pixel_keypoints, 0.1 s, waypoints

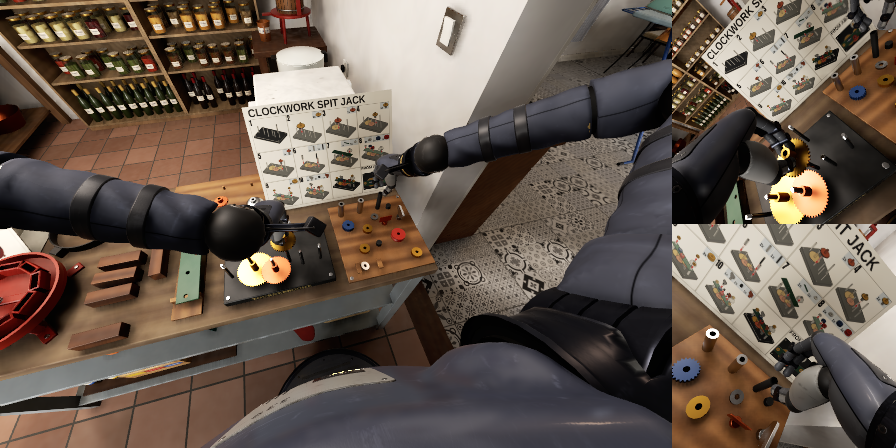R 133 -104 670, -1 55 83, -41 -77 50, 18, tips 15 30 124, 24 64 125, 6 64 125, -10 40 66, -22 39 59. L -122 28 523, 0 54 84, 7 84 -54, 6, tips 15 -36 124, 23 -57 125, 6 -57 125, -10 -43 56, -22 -42 51. Base. Camera 1409, 0 -58 -82

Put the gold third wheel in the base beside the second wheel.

R554395500547450503543439496t500500500i499500500m500500500r500500500l500500500 L433471511446526512445514505t501485495i498508497m499508496r500501501l500500500 B500500499
